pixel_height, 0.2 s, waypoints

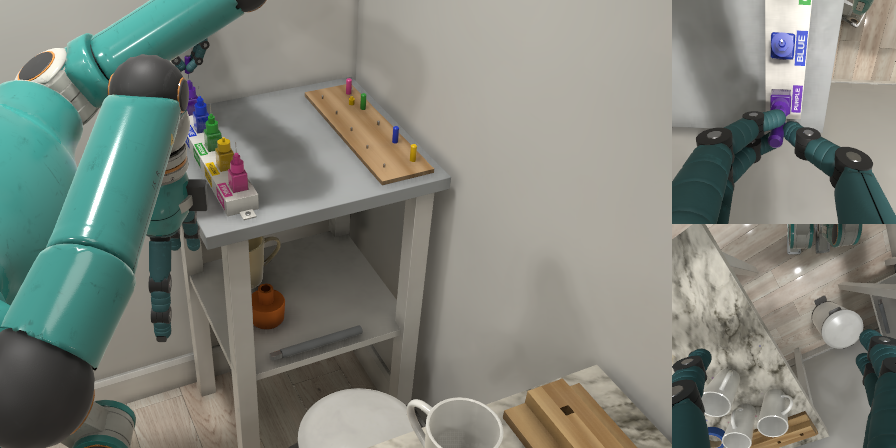R -170 606 692, 0 100 0, 0 0 100, 126, tips 0 -75 146, 12 74 147, -12 74 147. L -277 707 1440, 1 100 -1, -92 0 -40, 0, tips 0 7 146, 12 -7 146, -12 -10 147. Base. Camera 847, 1 60 80, 100 -2 0

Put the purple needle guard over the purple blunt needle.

L184064135500500500501t500495498i500502499m500506498 B500500500
